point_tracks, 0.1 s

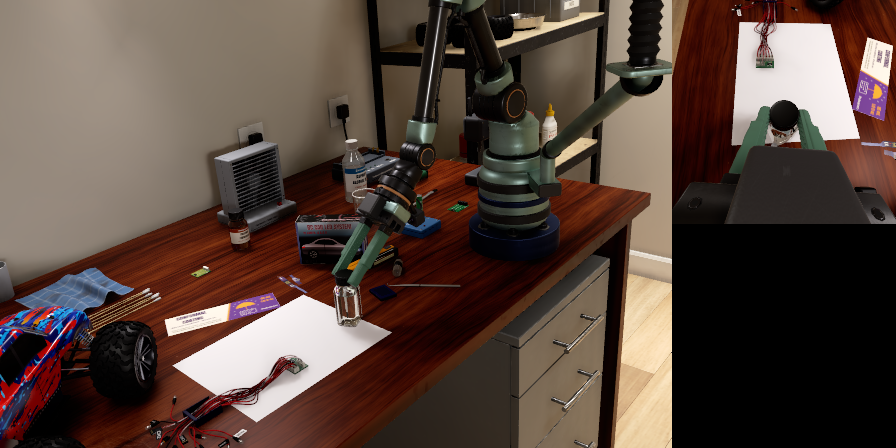R 19 83 1085, -51 85 -12, -60 -25 76, 32. Camera 579, -10 -92 -38
0: (382.9, 211.2, 1.099)
1: (356.3, 278.6, 1.065)
2: (336.8, 268.7, 1.104)

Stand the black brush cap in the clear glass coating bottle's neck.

0: (382.8, 211.1, 1.099)
1: (361.0, 280.9, 1.056)
2: (332.4, 266.5, 1.113)
